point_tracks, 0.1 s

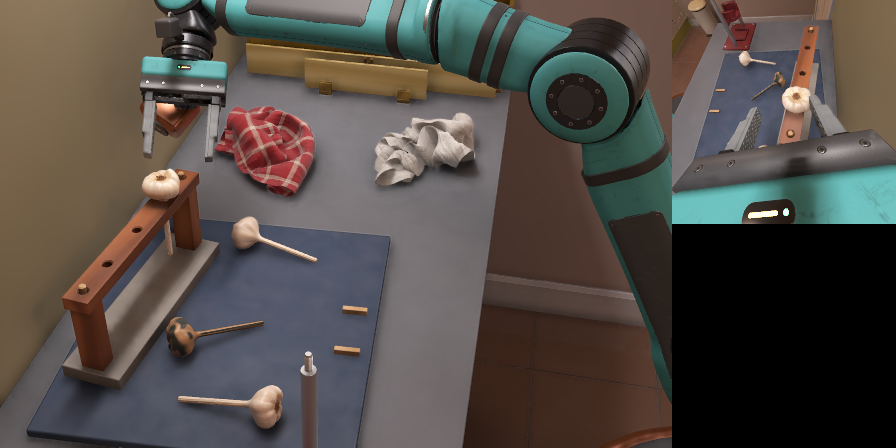R -205 -97 1191, -3 96 -28, -100 -6 -8, 68. Camera 822, 0 -81 -59
0: (185.1, 65.2, 1.225)
1: (211.6, 150.8, 1.195)
2: (143.9, 146.5, 1.187)

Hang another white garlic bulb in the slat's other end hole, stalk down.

0: (218.2, 47.6, 1.228)
1: (245.5, 138.8, 1.232)
2: (182.0, 131.4, 1.196)
